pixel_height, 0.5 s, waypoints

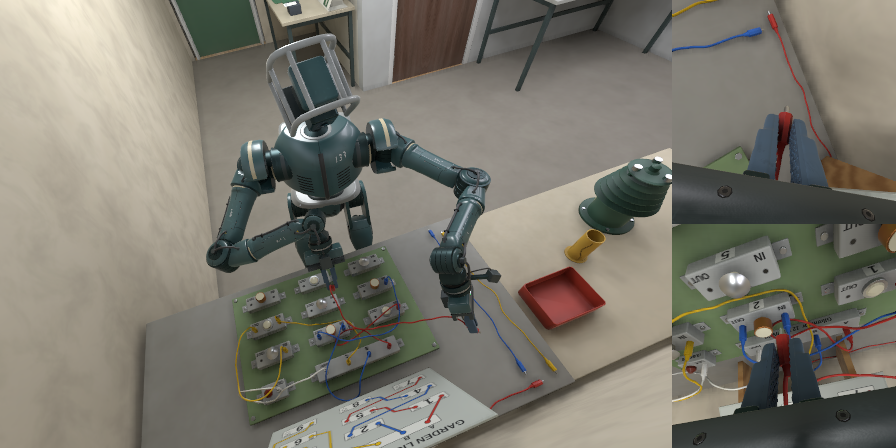R -85 841 392, 16 83 -54, 97 -2 26, 12. L 282 798 245, 37 80 -48, -32 -37 -87, 12. Base. Camera 1005, -7 80 59, 100 9 0

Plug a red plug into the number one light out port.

R332294089498531502488 L426304242491474566488 B500500500
